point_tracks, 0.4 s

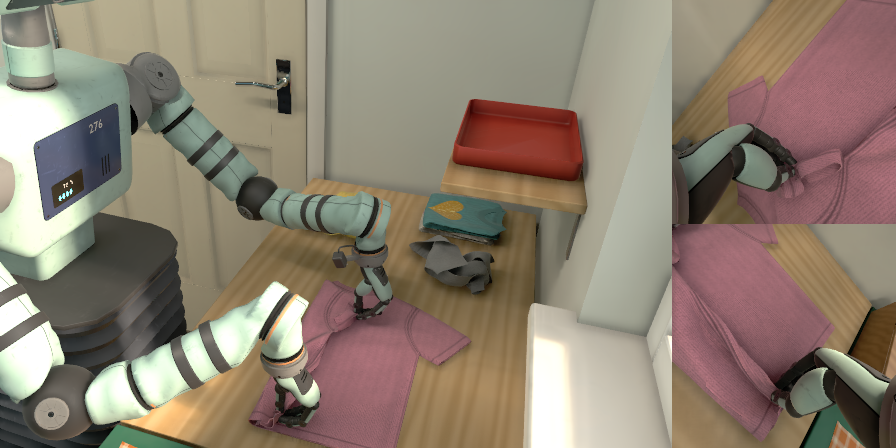R -83 287 867, -49 65 58, 82 58 4, 0, tips 13 37 103, 16 49 105, 2 46 104. L 42 165 1068, -49 65 58, -82 -58 -5, 0, tips 12 -39 102, 19 -46 105, 4 -45 104. Base. Camera 723, 2 -85 -52
0: (318.2, 370.1, 0.798)
1: (276.1, 405.6, 0.867)
2: (286.7, 412.9, 0.867)
3: (0.013, 0.037, 0.103)
4: (0.016, 0.049, 0.105)
5: (0.002, 0.046, 0.104)
10: (392.2, 271.8, 0.999)
11: (353.0, 306.9, 1.068)
12: (361.6, 312.9, 1.069)
13: (0.012, -0.039, 0.102)
14: (0.019, -0.046, 0.105)
15: (0.004, -0.045, 0.104)
base: (0.000, 0.000, 0.000)

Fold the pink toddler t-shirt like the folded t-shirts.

0: (319.3, 369.7, 0.798)
1: (277.5, 406.0, 0.866)
2: (288.2, 413.2, 0.867)
3: (0.013, 0.033, 0.104)
4: (0.017, 0.048, 0.105)
5: (0.004, 0.049, 0.105)
10: (393.5, 271.5, 0.999)
11: (354.6, 307.1, 1.067)
12: (363.2, 313.1, 1.068)
13: (0.013, -0.033, 0.103)
14: (0.017, -0.046, 0.104)
15: (0.004, -0.048, 0.104)
